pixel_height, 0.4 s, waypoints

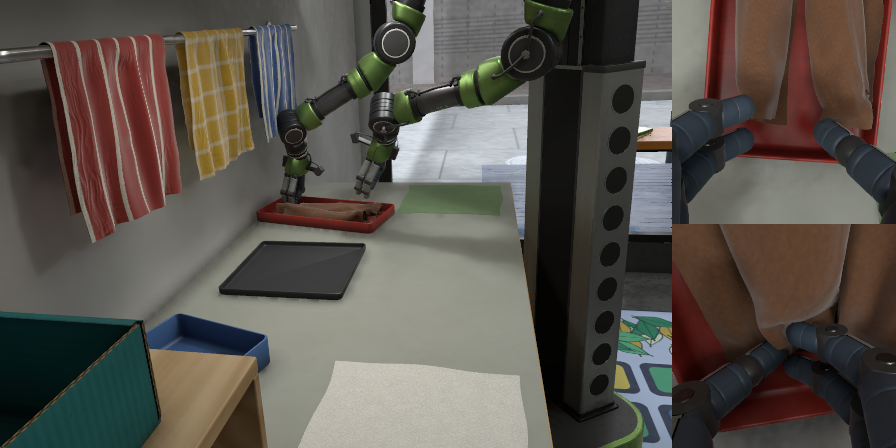R -157 491 1604, -21 98 -6, -40 -14 -90, 0, tips 0 -8 146, 12 10 147, -12 7 147. L 55 413 1453, -34 92 20, 45 -3 89, 36, tips 0 27 146, 12 -26 147, -12 -26 147. Base. Camera 515, -2 33 94, 100 6 0

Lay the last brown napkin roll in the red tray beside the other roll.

R292203023500500500500t500509497i500493498m500492498 L367187101t500500500i500500500m500500500 B500500500
